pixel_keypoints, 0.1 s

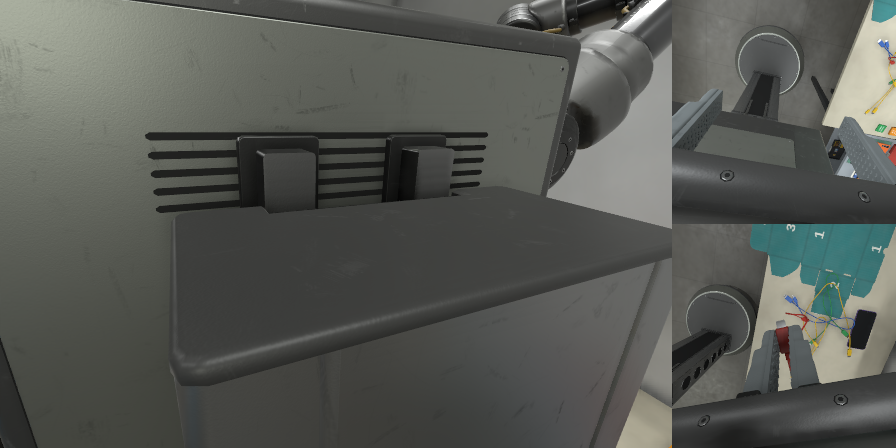R 270 -94 742, -19 88 44, 64 -24 73, 11. L -63 -146 467, -3 95 32, 91 -11 40, 110. Base. Camera 653, 3 -95 -32

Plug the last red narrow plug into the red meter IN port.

R651310465626398476629396466 L452189498
